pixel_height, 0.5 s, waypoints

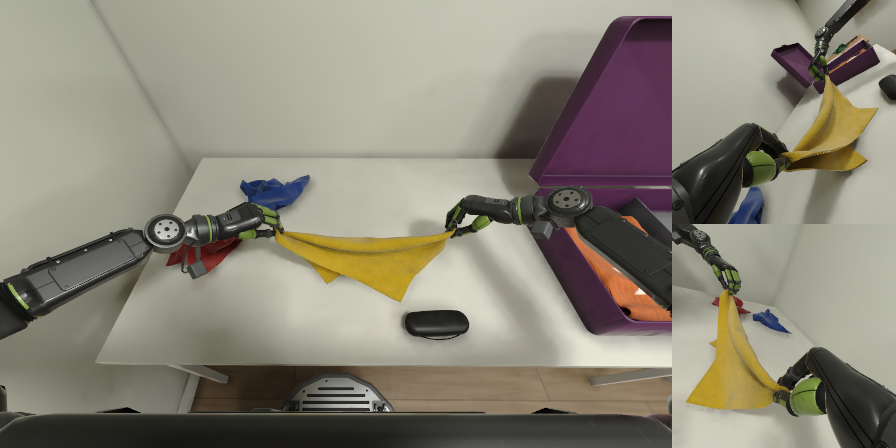R 291 512 376, -36 93 -4, -69 -24 69, 0, tips 17 41 125, 22 52 126, 8 49 126, -12 47 122, -28 49 110. L -160 514 366, 42 88 24, -74 48 -47, 0, tips 17 -57 121, 21 -70 127, 4 -62 123, -13 -60 122, -27 -62 109. Base. Head 0 52. Camera 675, 0 79 62, 100 0 0

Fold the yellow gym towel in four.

R437219114500505494500t504541476i496475488m497489493l500501500 L279222112499499503500t503472482i500527491m500503499r500500500l500500500 B500500500 E499500
